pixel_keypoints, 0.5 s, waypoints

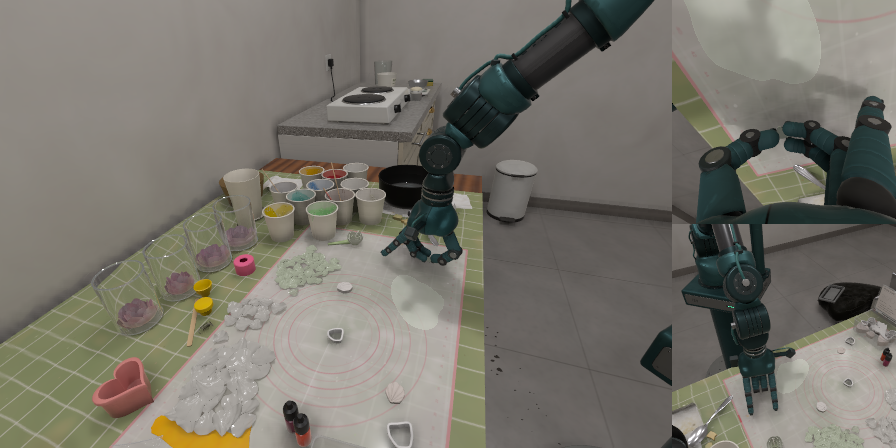R 203 77 716, 4 85 53, -78 -30 55, 4, tips 0 -15 129, 35 90 139, 12 6 130, -12 7 131, -35 90 138. Camera 468, -5 -86 -52

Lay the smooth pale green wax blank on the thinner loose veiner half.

R615490382593562411586556404t500504498i500504497m500499499r500496498l500499500
